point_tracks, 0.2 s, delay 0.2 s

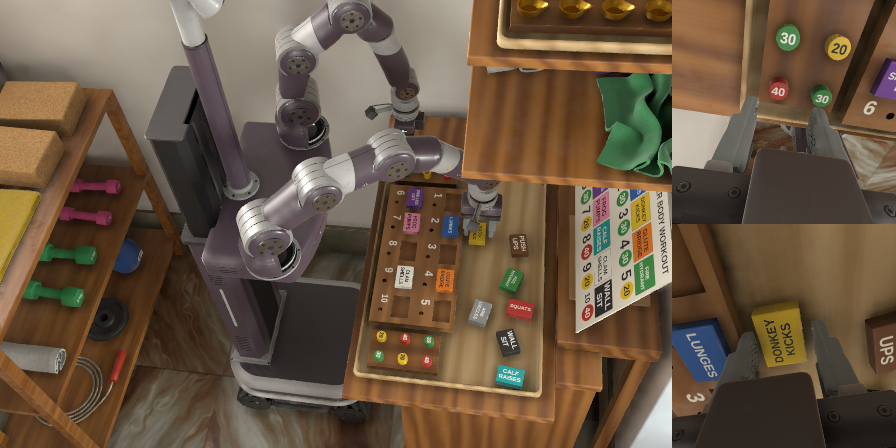R 357 14 1953, 9 58 81, 98 8 -16, 50. L 187 -208 2061, 9 58 81, -17 81 -56, 47. Base. Camera 2443, -10 -58 -81
0: (481.0, 199.6, 1.856)
1: (463.8, 227.4, 1.959)
2: (492.1, 229.6, 1.947)
10: (404.7, 112.3, 1.964)
11: (404.3, 153.6, 2.042)
12: (407.2, 134.6, 2.080)
base: (0.000, 0.000, 0.000)

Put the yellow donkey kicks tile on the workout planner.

0: (480.4, 201.5, 1.862)
1: (463.5, 229.1, 1.965)
2: (491.6, 231.3, 1.953)
10: (404.6, 112.3, 1.964)
11: (404.2, 153.6, 2.042)
12: (407.1, 134.6, 2.080)
